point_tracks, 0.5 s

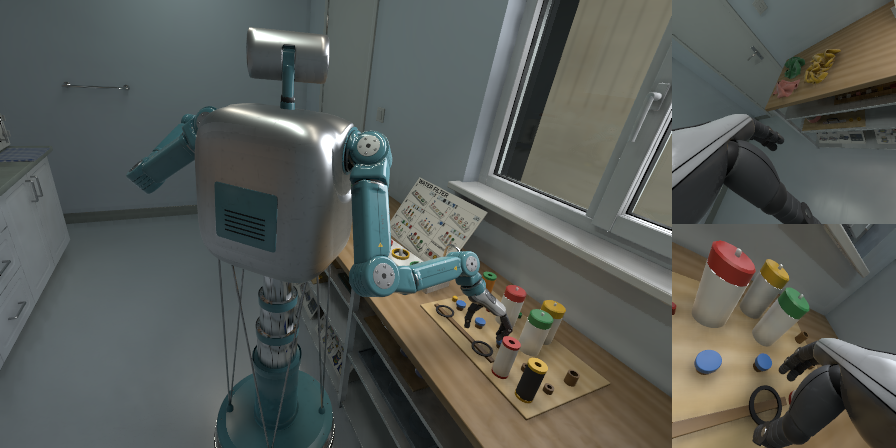R 423 302 997, -9 90 43, 91 24 -32, 71, tips 15 4 124, 24 90 125, 7 90 125. L -486 -229 1450, -8 90 43, -38 37 -85, 96, tips 15 12 123, 21 -106 124, 4 -106 125. Base. Camera 741, 8 -90 -43
0: (494.2, 294.4, 0.945)
1: (465.9, 323.0, 1.012)
2: (499.2, 333.8, 0.982)
3: (0.015, 0.004, 0.124)
4: (0.024, 0.090, 0.125)
5: (0.007, 0.090, 0.125)
10: (216.7, 139.4, 1.399)
11: (209.0, 171.6, 1.401)
12: (227.5, 165.0, 1.500)
13: (0.015, 0.012, 0.123)
14: (0.021, -0.106, 0.124)
15: (0.004, -0.106, 0.125)
base: (0.000, 0.000, 0.000)

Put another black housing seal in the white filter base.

0: (495.6, 306.8, 0.943)
1: (467.2, 334.1, 1.011)
2: (500.6, 346.4, 0.978)
3: (0.015, 0.003, 0.124)
4: (0.024, 0.089, 0.125)
10: (216.7, 139.3, 1.399)
11: (209.0, 171.5, 1.401)
12: (227.5, 164.9, 1.500)
